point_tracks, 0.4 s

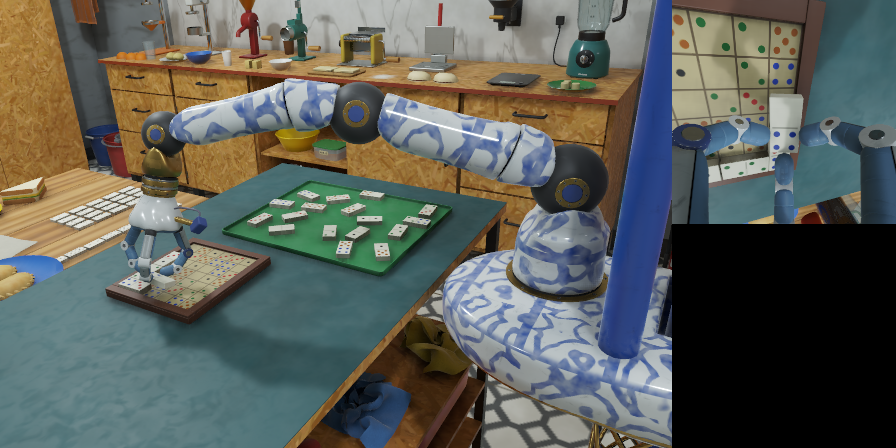R -324 93 1023, -16 97 21, -81 -1 -58, 27, tips 0 -23 133, 20 12 133, -16 9 131. Base. Camera 546, -5 -91 -42
0: (156.5, 209.3, 0.998)
1: (163.3, 275.2, 1.036)
2: (136.7, 276.5, 1.009)
3: (0.000, -0.023, 0.133)
4: (0.020, 0.012, 0.133)
5: (-0.016, 0.009, 0.131)
base: (0.000, 0.000, 0.000)

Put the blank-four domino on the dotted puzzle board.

0: (156.2, 210.4, 0.999)
1: (158.6, 276.5, 1.033)
2: (140.4, 277.2, 1.015)
3: (0.000, -0.019, 0.131)
4: (0.016, 0.007, 0.130)
5: (-0.016, 0.010, 0.130)
